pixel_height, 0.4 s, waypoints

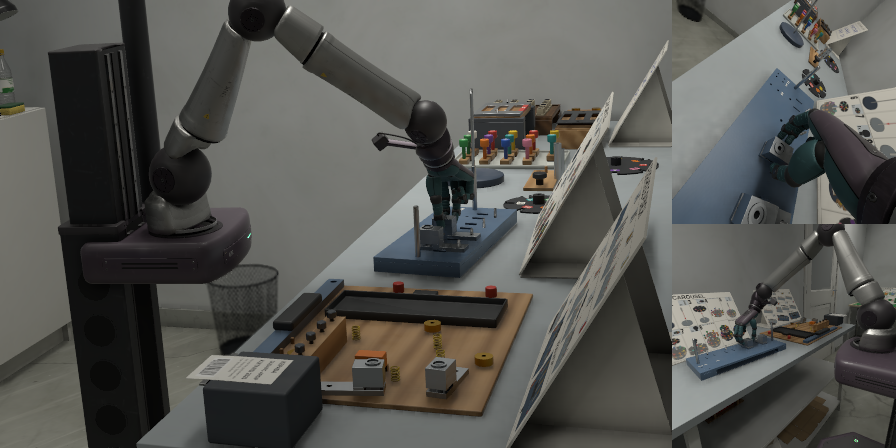R 179 502 1916, 3 100 -1, 42 0 91, 38, tips 15 20 124, 24 73 125, 6 73 125, -10 41 63, -22 40 58. Base. Camera 568, -2 25 97, 100 6 0

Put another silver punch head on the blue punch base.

R444202103500507500501t500500500i500501500m500500500r500499503l500500501
